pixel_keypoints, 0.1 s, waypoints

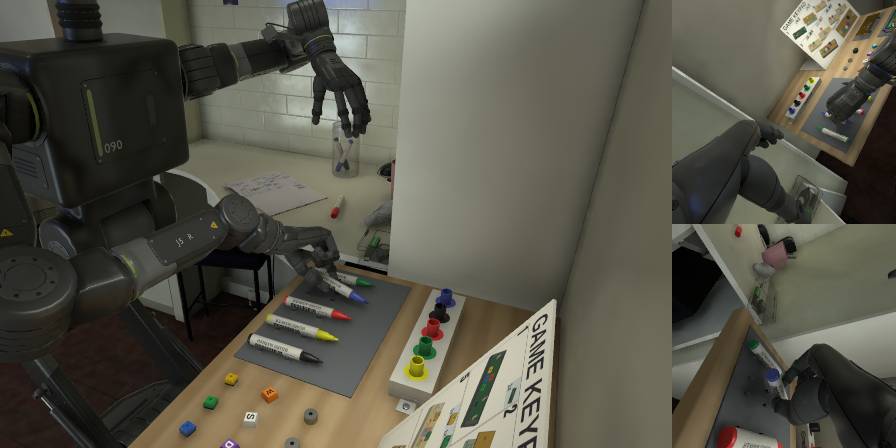R -14 101 862, 54 81 24, 56 -55 62, 4, tips 14 32 125, 16 60 126, 7 44 67, -10 40 59, -21 40 53. L -7 -199 947, -1 90 44, -60 -36 71, 96, tips 15 12 123, 21 -106 124, 4 -106 125, -13 -107 122, -28 -104 102. Base. Camera 513, 1 -89 -45

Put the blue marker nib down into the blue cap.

R474490453502575481510565472t501510497i501491497m500500498r500501499l500500499 L496258500 B500500500
